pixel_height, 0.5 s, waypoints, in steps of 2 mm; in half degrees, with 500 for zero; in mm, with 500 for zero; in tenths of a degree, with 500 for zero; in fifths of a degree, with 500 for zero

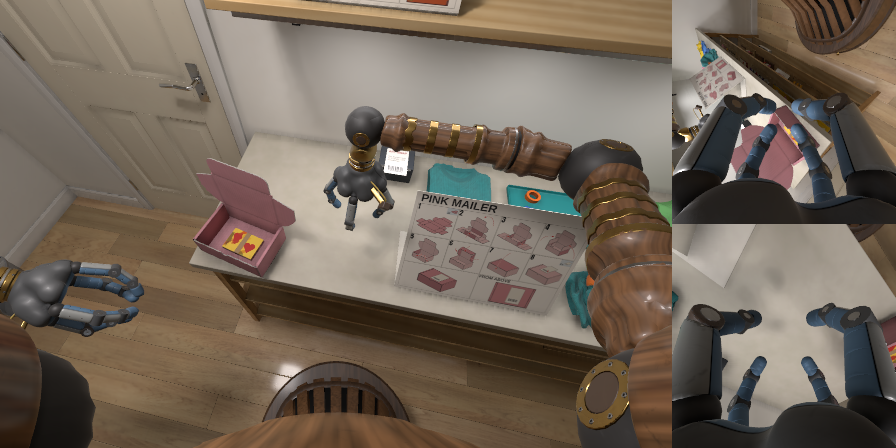R 60 709 493, 0 100 -1, -95 0 30, 91, tips 0 -55 179, 55 0 179, 0 55 179, -55 0 179. L -439 645 201, 75 67 3, -44 53 -72, 39, tips 0 29 179, 29 0 179, 0 -29 179, -29 0 179. Base. Head 0 58. Camera 1679, 0 85 53, 100 0 0

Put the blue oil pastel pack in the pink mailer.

R370173488501449500501t500501500i500500500m500500500r499500500 L128303517500500500501t500500500i501500500m500500500r500500500 B500500500
